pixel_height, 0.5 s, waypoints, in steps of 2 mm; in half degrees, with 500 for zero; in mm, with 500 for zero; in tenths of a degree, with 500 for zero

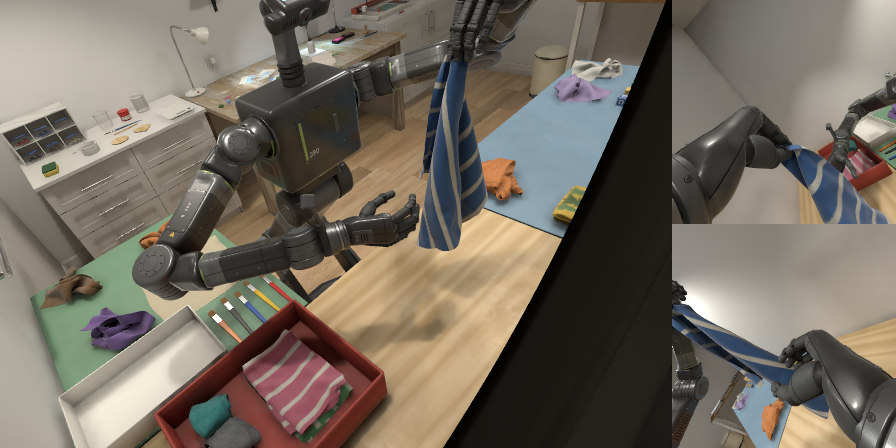R 49 488 635, 60 0 80, 80 0 -60, 32, tips 15 24 124, 21 71 126, 4 70 125, -13 71 121, -28 73 109. L 169 241 703, -50 76 -41, 59 65 48, 0, tips 12 -41 125, 19 -51 126, 4 -50 126, -12 -47 122, -27 -49 109. Base. Camera 1619, -11 64 76, 99 17 0

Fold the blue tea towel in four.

R400197565500499500501t500500500i500500500m500500500r500500500l500500500 L457051689500522500501t505476490i500514494m501509495r500500500l500500500 B500500500
